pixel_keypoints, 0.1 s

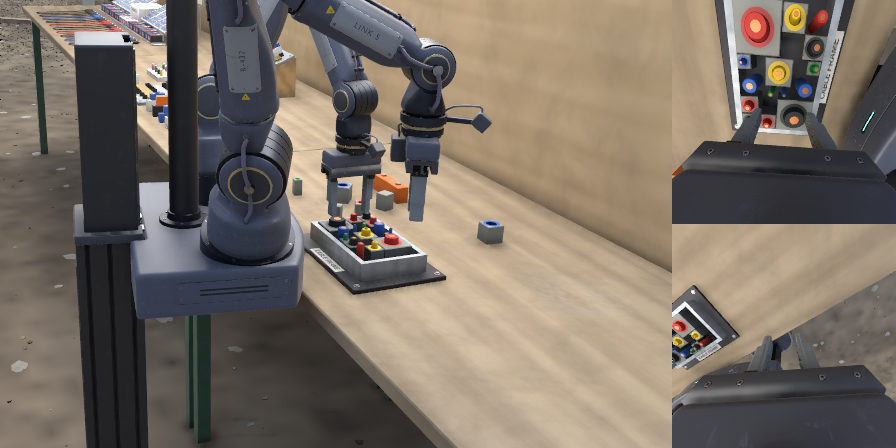R 123 -24 1359, -5 93 36, -3 35 -93, 33. L 26 -33 1775, -5 93 35, -90 11 -42, 63. Base. Camera 1534, 5 -93 -35

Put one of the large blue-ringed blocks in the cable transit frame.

R584363500 L537382505516470506550464504 B500500500
